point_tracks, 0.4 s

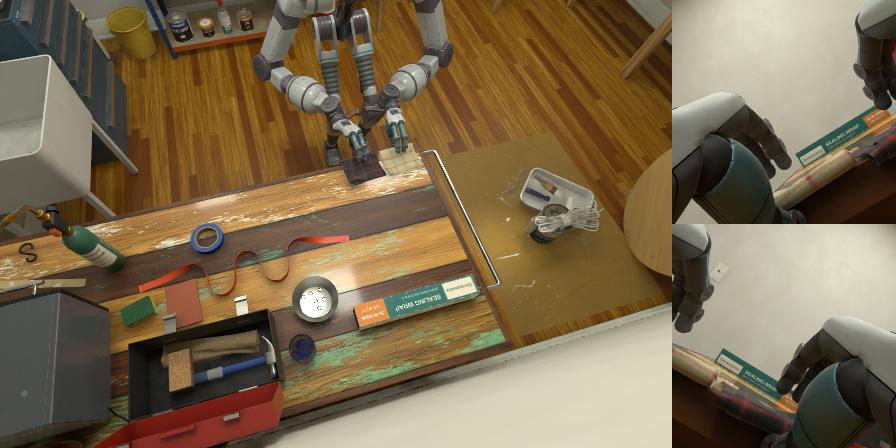R 95 -263 1440, 29 94 18, 21 12 -97, 47, tips 22 24 153, 30 91 155, 6 92 155. L 248 -305 1461, 16 97 16, -11 -14 98, 47, tips 21 -24 153, 30 -92 155, 6 -92 154. Base. Camera 1192, 0 -44 -90
0: (350.4, 127.2, 1.419)
1: (356.6, 157.4, 1.472)
2: (361.1, 156.4, 1.408)
3: (0.022, 0.024, 0.153)
4: (0.030, 0.091, 0.155)
5: (0.006, 0.092, 0.155)
10: (392.5, 117.3, 1.442)
11: (394.2, 148.1, 1.494)
12: (398.8, 147.1, 1.428)
13: (0.021, -0.024, 0.153)
14: (0.030, -0.092, 0.155)
15: (0.006, -0.092, 0.154)
base: (0.000, 0.000, 0.000)

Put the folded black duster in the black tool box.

0: (350.4, 126.7, 1.417)
1: (356.7, 157.0, 1.469)
2: (361.2, 156.0, 1.407)
3: (0.021, 0.025, 0.153)
5: (0.006, 0.091, 0.154)
10: (392.6, 116.8, 1.440)
11: (394.6, 147.5, 1.487)
12: (398.4, 146.7, 1.432)
13: (0.022, -0.029, 0.153)
14: (0.030, -0.087, 0.154)
15: (0.006, -0.089, 0.154)
